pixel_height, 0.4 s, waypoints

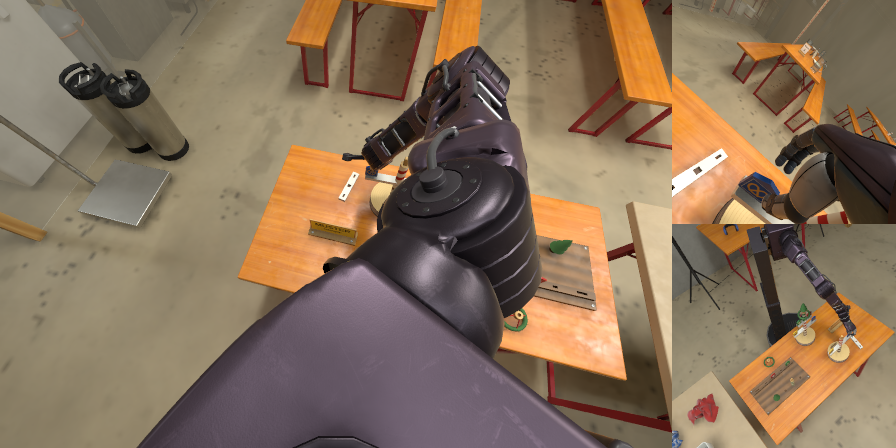R 116 696 525, 3 100 2, 25 -3 97, 31, tips 13 18 105, 20 61 105, 5 61 105, -8 34 55, -18 33 50. Base. Head -50 65. Camera 908, 0 91 42, 100 0 0

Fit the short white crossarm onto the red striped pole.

R422135335500555502513t500493500i500506500m500507500r500500500l501500499 B500500500 E500500
